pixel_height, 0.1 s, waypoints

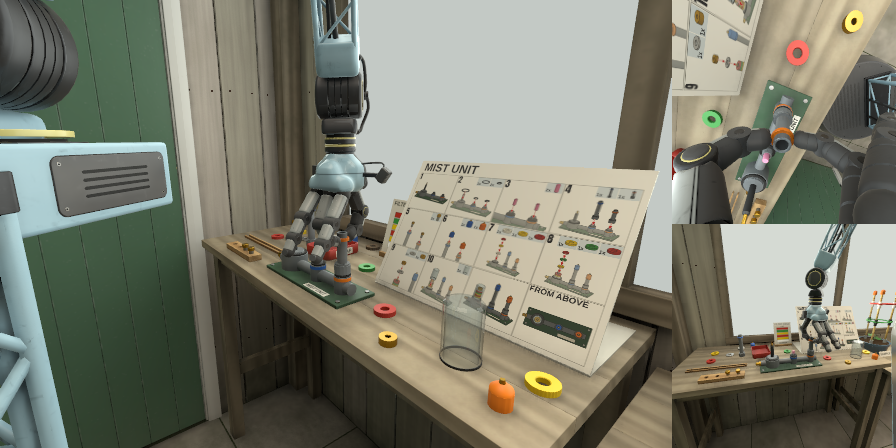R 8 197 688, 0 100 0, -57 0 -82, 25, tips 0 -27 157, 30 121 160, 0 21 160, -30 122 159. Camera 312, 0 23 97, 100 1 0

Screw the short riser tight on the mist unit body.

R341241115500572500483t500515494i500490508m500477487r500490508
